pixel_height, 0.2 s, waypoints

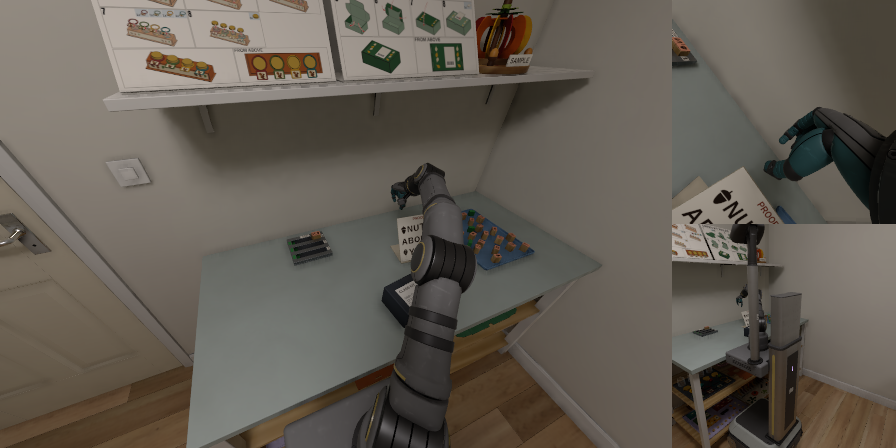R 224 460 712, 12 97 22, -39 -15 91, 18, tips 13 18 105, 12 61 106, 5 36 62. Base. Camera 677, 0 62 79, 100 0 0

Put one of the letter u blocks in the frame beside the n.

R406203213500499502499t500500500i500500500m500500500 B500500500
